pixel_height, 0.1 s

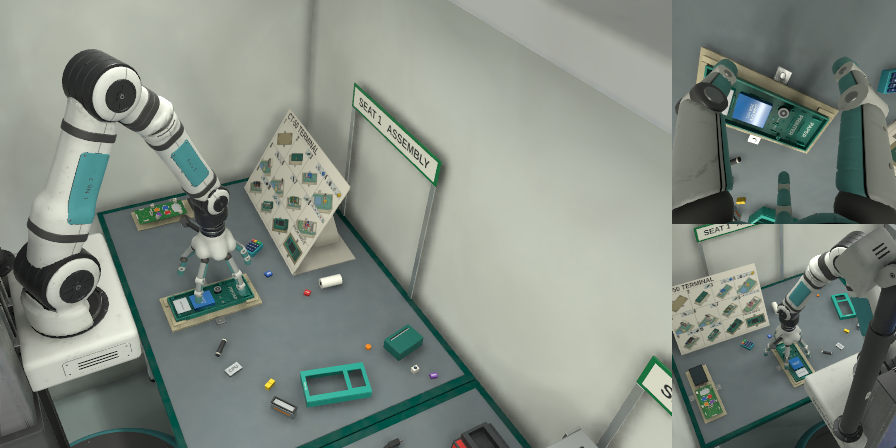R -223 1103 1104, 0 100 3, 100 0 -2, 158, tips 0 -90 147, 86 -28 147, 53 73 147, -53 72 147, -86 -28 146. Base. Camera 1182, 5 64 77, 100 -7 0

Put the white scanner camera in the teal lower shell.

R216272080500499500499t500509500i496501500m498497500r502497500l505502500 B500500500
